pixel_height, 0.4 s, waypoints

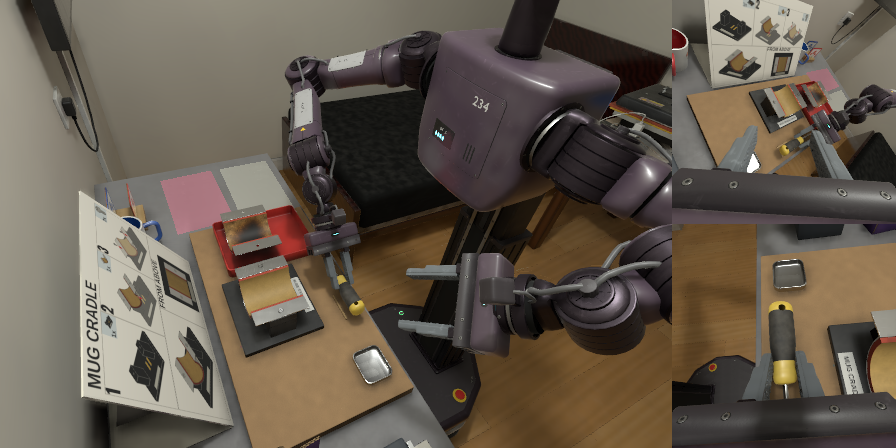R 64 658 543, 29 74 -61, -90 0 -43, 25. L 136 412 315, -68 57 45, 18 -47 87, 60. Base. Camera 735, 5 67 74, 100 -8 0

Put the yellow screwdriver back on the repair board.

R341280077500500500475 L412297323500500500499 B499500500
